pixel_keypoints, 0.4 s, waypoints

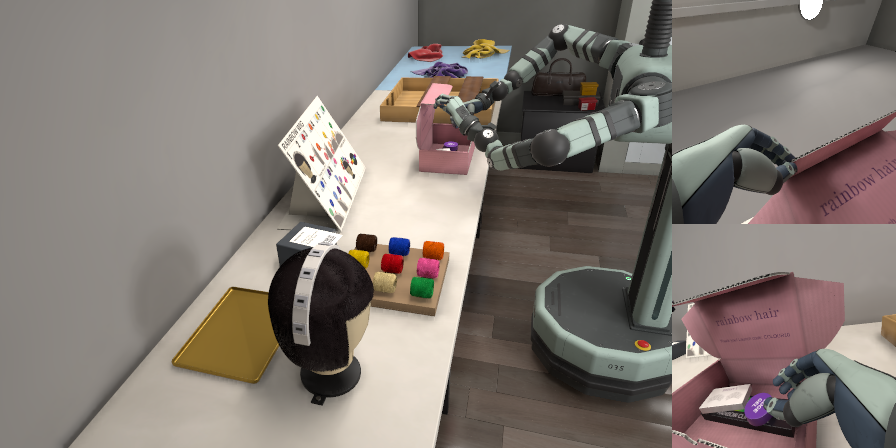R 446 -364 1840, -34 84 -43, -91 -17 38, 15, tips 13 25 104, 18 53 105, 4 53 105, -10 54 102. L 337 -376 1634, -51 -22 83, 31 85 42, 0, tips 14 -40 101, 17 -50 105, 3 -54 105, -10 -45 102. Base. Camera 769, -8 -85 -51

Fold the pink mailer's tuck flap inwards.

R630310502629347500616345503t500500500i500501500m500500500r498501500 L629322499603327501602319502t504479487i499517493m502512495r500499500 B500500500
